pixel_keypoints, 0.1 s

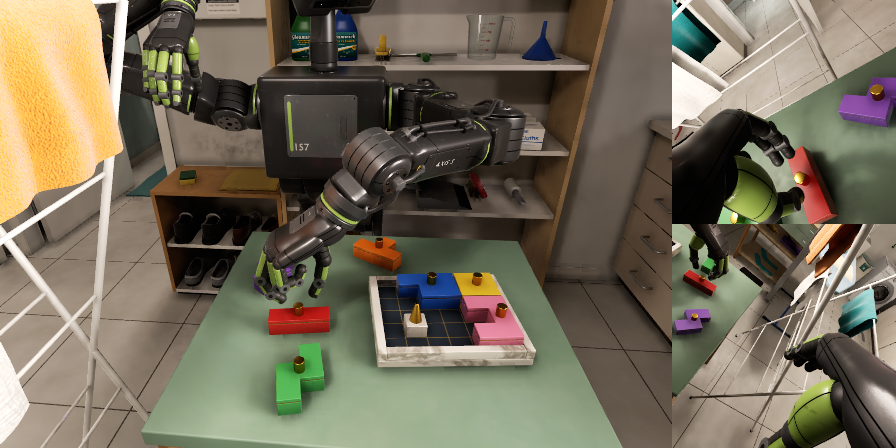R -277 -243 819, 2 88 47, -10 47 -88, 96, tips 15 -12 123, 21 106 124, 4 106 125, -13 107 122, -28 104 102. L -55 94 629, 1 87 49, 100 -4 6, 30, tips 15 -24 124, 23 -70 126, 6 -69 125, -10 -40 66, -21 -39 59. Base. Camera 446, -2 -88 -47

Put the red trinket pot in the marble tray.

R338197500 L455491503477600503442603503t500500500i500500500m500500500r500500500l499500500 B500500500
